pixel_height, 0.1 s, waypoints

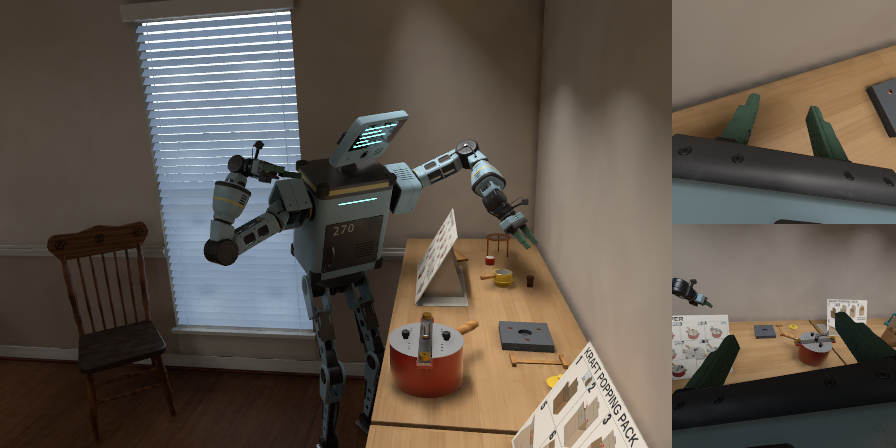R -174 313 1809, 89 7 -46, -41 -35 -84, 110. L 689 640 1895, 52 70 -48, -68 -1 -74, 54. Base. Camera 838, -1 27 96, 100 5 0

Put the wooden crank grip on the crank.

R289172525500500500500 L530243198501500500500 B472514520
